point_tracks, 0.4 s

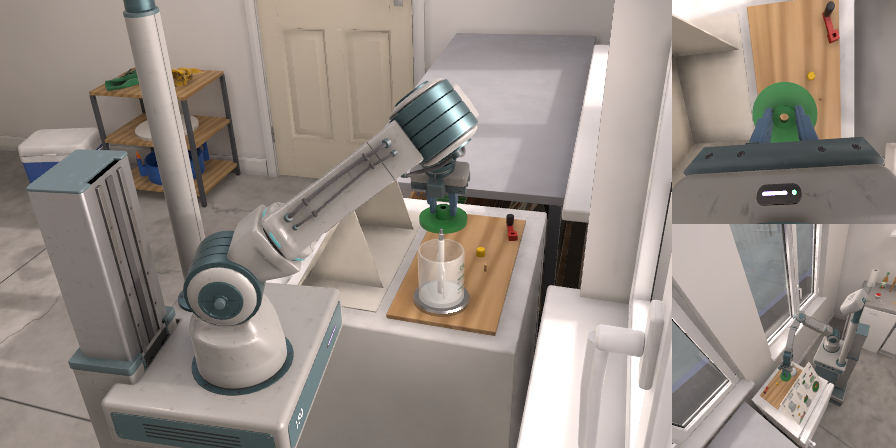R 225 -34 1466, 18 65 74, 93 12 -34, 31. Base. Camera 885, -8 -86 -50
0: (438.1, 166.1, 1.377)
1: (430.5, 205.4, 1.474)
2: (454.5, 208.2, 1.457)
base: (0.000, 0.000, 0.000)

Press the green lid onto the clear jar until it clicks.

0: (431.1, 148.7, 1.294)
1: (437.3, 192.7, 1.382)
2: (446.1, 195.1, 1.371)
base: (0.000, 0.000, 0.001)
